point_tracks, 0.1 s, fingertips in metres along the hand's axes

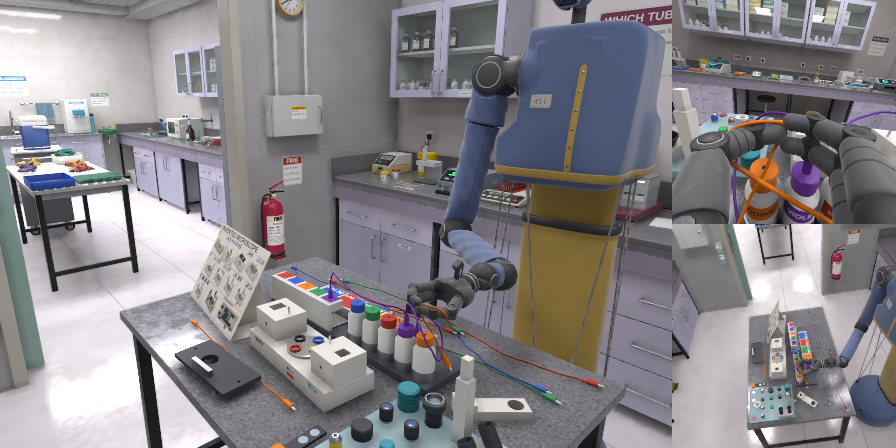R 193 203 1100, -77 23 -59, -64 -25 73, 0, tips 0 -10 159, 15 8 160, -15 6 160. Base. Camera 690, -1 -96 -27
0: (448.6, 292.5, 1.171)
1: (420.0, 310.4, 1.093)
2: (413.6, 307.1, 1.107)
3 thumb: (0.000, -0.010, 0.159)
4 index: (0.015, 0.008, 0.160)
5 middle: (-0.015, 0.006, 0.160)
base: (0.000, 0.000, 0.000)

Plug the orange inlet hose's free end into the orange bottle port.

0: (449.9, 290.9, 1.172)
1: (422.2, 308.9, 1.092)
2: (415.6, 305.7, 1.107)
3 thumb: (0.000, -0.003, 0.154)
4 index: (0.015, 0.000, 0.156)
5 middle: (-0.015, 0.000, 0.156)
